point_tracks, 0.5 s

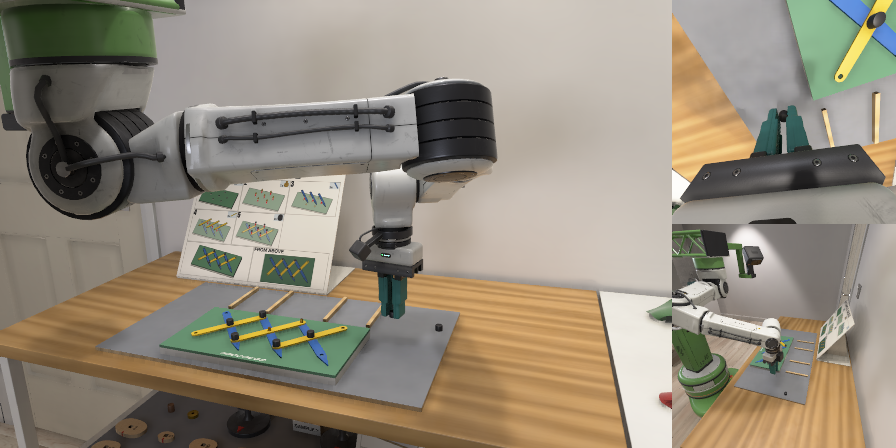R 102 151 943, 4 97 25, -85 -10 52, 13. Base. Camera 461, -4 -97 -25
0: (391.4, 243.2, 0.913)
1: (400.6, 309.5, 0.935)
2: (383.8, 306.0, 0.952)
base: (0.000, 0.000, 0.000)

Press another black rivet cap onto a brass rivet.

0: (323.3, 239.7, 0.949)
1: (330.5, 303.0, 0.974)
2: (321.4, 301.0, 0.984)
